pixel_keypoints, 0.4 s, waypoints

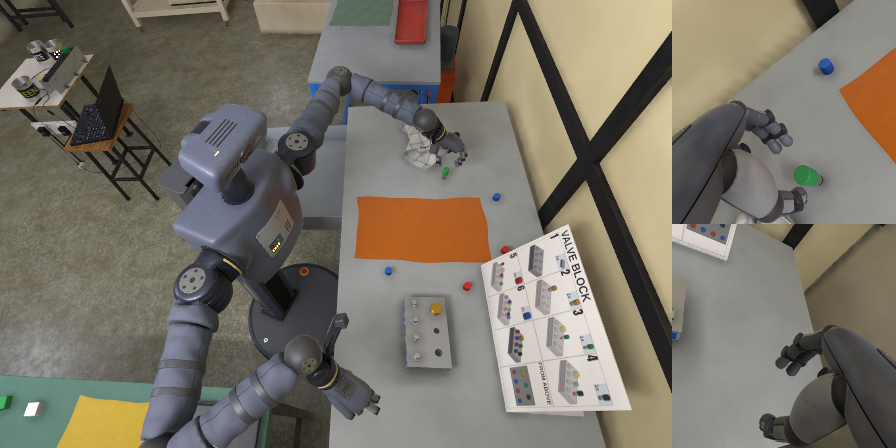R 50 390 790, 10 52 85, 81 45 -37, 50, tips 15 14 124, 24 79 125, 7 79 125, -10 40 66, -22 39 60. L 406 -220 1234, 10 52 85, -99 4 9, 45, tips 15 -17 124, 23 -77 125, 7 -77 125, -10 -40 66, -21 -39 59. Base. Camera 1919, -10 -52 -85

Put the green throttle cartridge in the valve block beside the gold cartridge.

R518740500509736499532762502t500501500i500500500m500500500r500500501l500500500 L614384531600418528616417529t500495500i500504500m500504500r500500500l500500499 B500500500
